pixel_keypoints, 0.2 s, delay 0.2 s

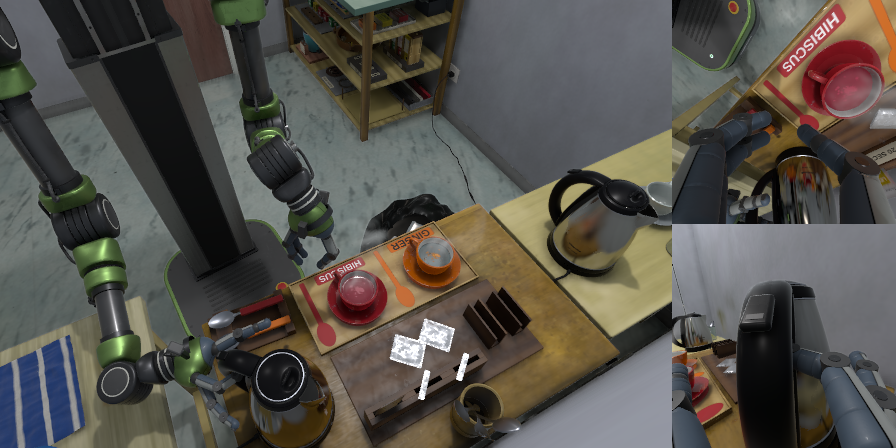R -154 268 704, 94 13 -32, -31 76 -57, 115, tips 0 -101 129, 12 -15 123, -12 76 146. L -52 74 842, -4 72 69, 92 30 -26, 27, tips 0 23 146, 12 -21 147, -12 -21 146. Base. Camera 865, -3 -61 -80

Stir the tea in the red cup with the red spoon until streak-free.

R334710463411698485372808493t500500500i500500500m500500500 L455521479464590475446570488t500501500i500501500m500500500 B500500500
